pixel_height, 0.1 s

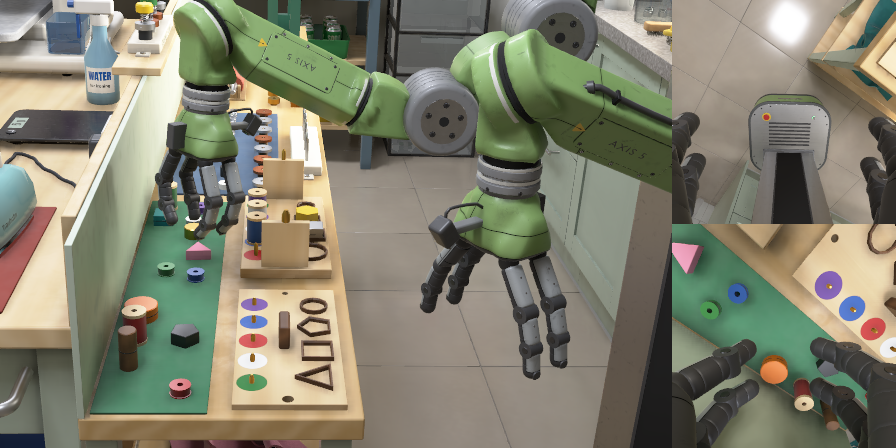R -161 509 1168, -7 99 -7, 71 0 -70, 41, tips 18 -29 147, 18 29 147, -18 29 147, -18 -29 147. L 175 474 848, 0 100 0, -58 0 81, 126, tips 18 74 147, 18 -74 147, -18 -74 147, -18 74 147. Base. Camera 636, 2 40 92, 100 -4 0

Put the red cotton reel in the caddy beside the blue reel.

R173242114500517501501t500500500i500500500m500500500r500500500 L490325162500500500500 B500500500
